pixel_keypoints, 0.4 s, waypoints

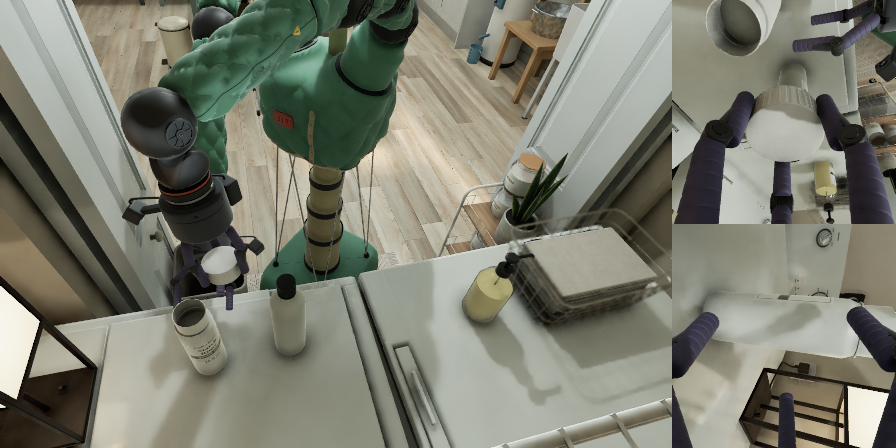R -238 154 714, 13 90 -42, 57 -41 -71, 102. L -177 64 588, 7 71 70, -38 -63 68, 56. Camera 754, 6 -66 -75

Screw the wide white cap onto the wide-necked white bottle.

R374532500 L354468484366531481383574507
